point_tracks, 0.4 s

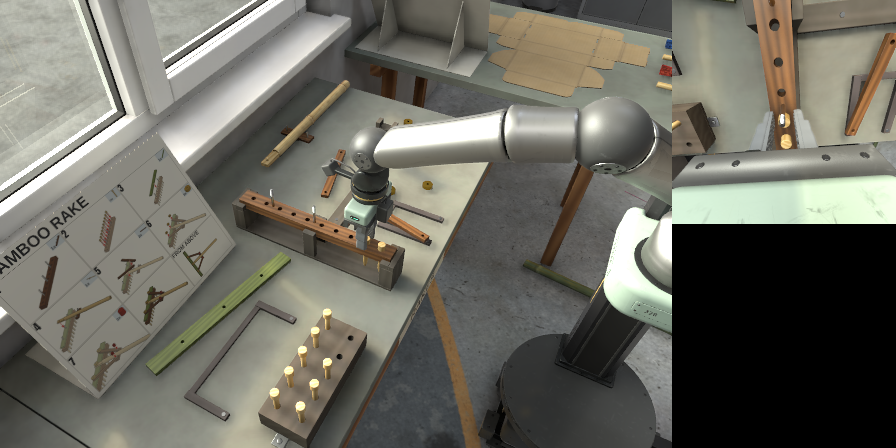R 60 28 1056, -1 69 72, 48 -63 61, 25. Camera 878, 0 -69 -72
0: (368.0, 193.4, 0.970)
1: (359.7, 244.3, 1.043)
2: (369.6, 229.9, 1.070)

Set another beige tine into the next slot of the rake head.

0: (366.2, 189.5, 0.933)
1: (357.2, 243.3, 1.005)
2: (368.7, 226.9, 1.035)
